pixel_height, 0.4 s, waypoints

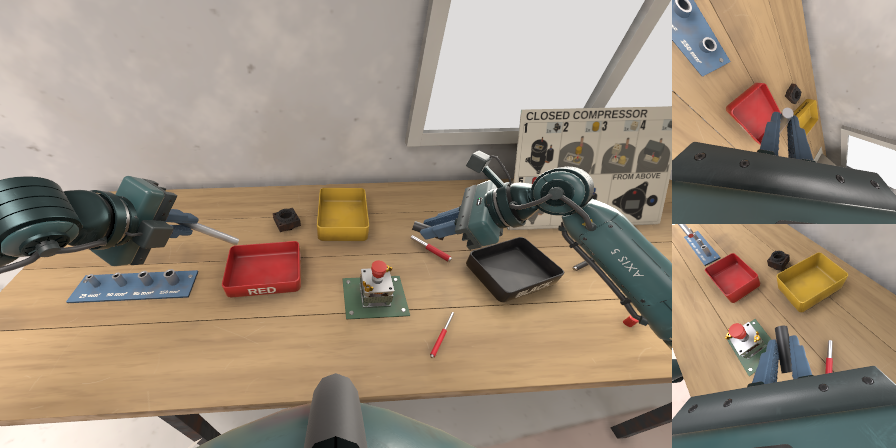R 179 371 398, -62 69 37, 42 -10 90, 17. L -252 321 355, 20 68 70, 48 -69 53, 12. Base. Head 0 42. Camera 525, 0 67 74, 100 0 0

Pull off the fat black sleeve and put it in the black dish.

R480235134490552499484 L159222193510525545488 B500500500
